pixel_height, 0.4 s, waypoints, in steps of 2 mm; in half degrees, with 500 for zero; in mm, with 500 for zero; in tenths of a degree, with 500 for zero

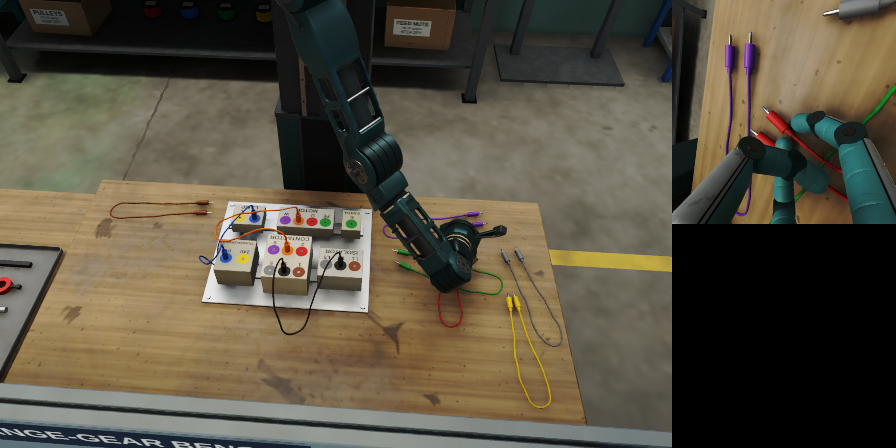R 284 1007 762, 19 82 54, -28 57 -77, 26, tips 0 29 107, 15 9 152, -15 9 152. Base. Camera 1866, 0 77 63, 100 0 0

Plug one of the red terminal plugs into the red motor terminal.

R455245427500500500502t500500499i503502502m500500501 B500500500
